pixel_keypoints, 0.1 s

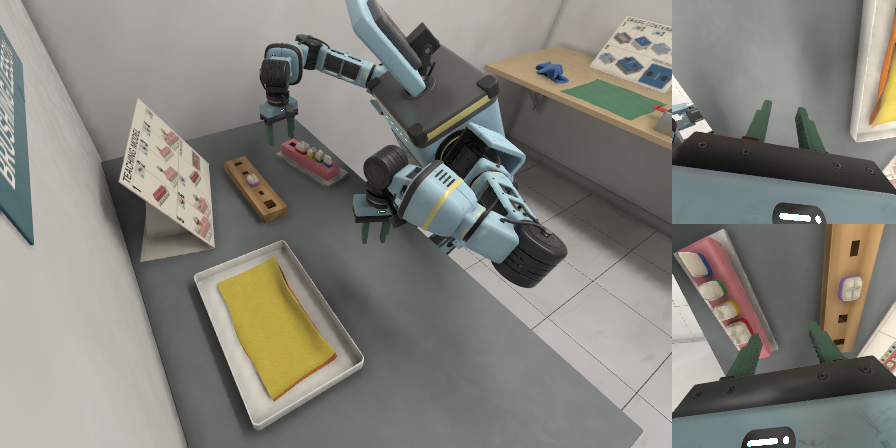R -178 -281 1143, -4 72 70, -75 44 -49, 65. L 92 33 858, -4 72 69, -99 4 -11, 35. Base. Camera 751, 4 -72 -70

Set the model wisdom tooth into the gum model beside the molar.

R429327474444373475421385476 L543462500525519500547518500 B500500500
